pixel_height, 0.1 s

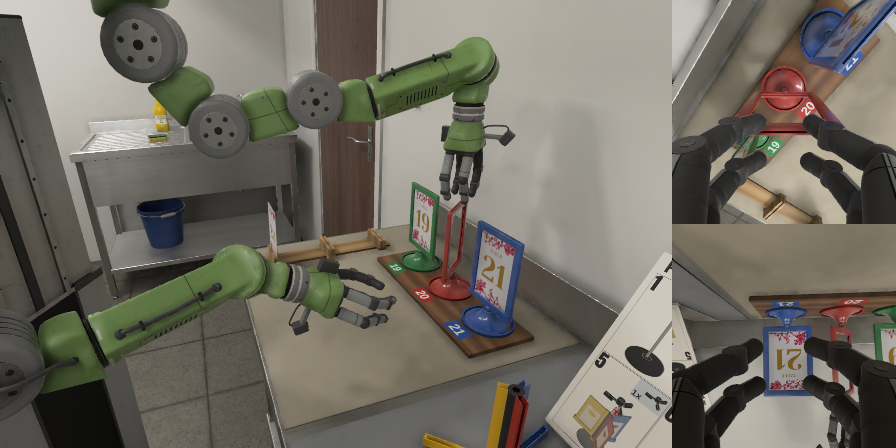R 67 421 627, 87 41 28, -31 0 95, 33, tips 18 -24 146, 18 25 147, -18 24 147, -18 -24 146. L 255 294 837, 0 100 0, -56 0 -83, 29, tips 18 23 147, 18 -23 146, -18 -23 147, -18 23 146. Base. Camera 541, -1 40 92, 100 2 0

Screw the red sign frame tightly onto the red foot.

R378300120500500500499t500500499i500500500m500500500r500501500 L459192247500443500501i500500500m500500500r500500500 B500500500
